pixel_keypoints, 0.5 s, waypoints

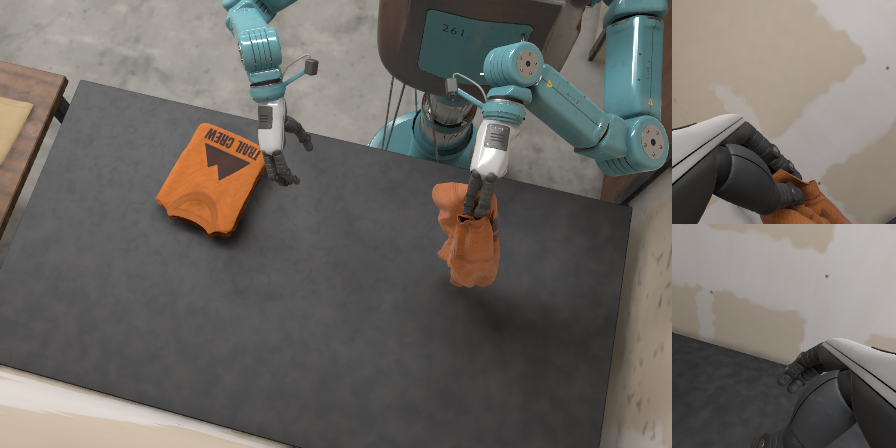R -68 -117 1291, 47 50 73, -36 86 -35, 60, tips 15 10 125, 21 84 125, 4 86 125. L 215 -28 1075, -11 79 60, 18 -58 79, 0, tips 13 -36 125, 22 -50 126, 4 -50 127. Base. Camera 1528, -2 -31 -95

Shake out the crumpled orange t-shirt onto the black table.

R449347513504386486485433489t500501500i500499500m500498500 L653374500t507458478i497525486m501516491
